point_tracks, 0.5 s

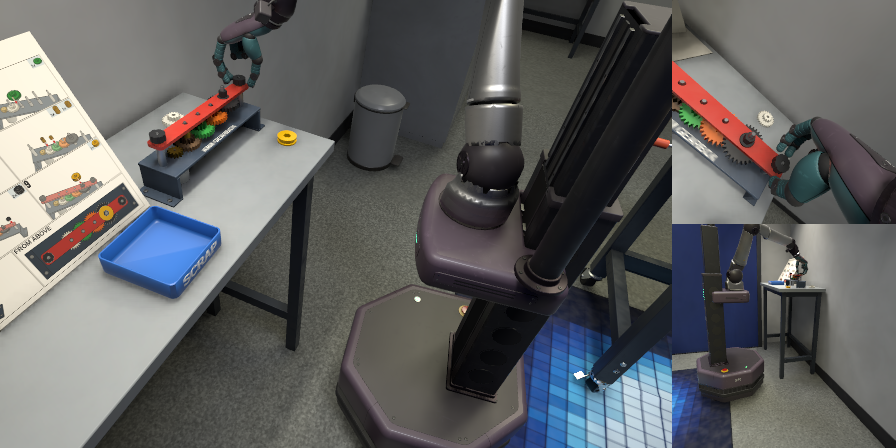R -197 -298 906, -11 73 68, -96 -25 11, 35, tips 15 23 124, 24 72 125, 6 72 125, -9 41 61, -21 39 56. Base. Camera 1357, 10 -73 -68
0: (235.9, 16.2, 0.824)
1: (251.1, 80.2, 0.903)
2: (226.2, 74.6, 0.909)
3: (0.015, 0.023, 0.124)
4: (0.024, 0.072, 0.125)
5: (0.006, 0.072, 0.125)
6: (-0.009, 0.041, 0.061)
7: (-0.021, 0.039, 0.056)
base: (0.000, 0.000, 0.000)

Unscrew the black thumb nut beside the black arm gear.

0: (234.1, 13.0, 0.828)
1: (248.6, 77.6, 0.904)
2: (225.9, 71.0, 0.915)
4: (0.024, 0.071, 0.125)
5: (0.007, 0.071, 0.125)
6: (-0.010, 0.040, 0.066)
7: (-0.022, 0.039, 0.059)
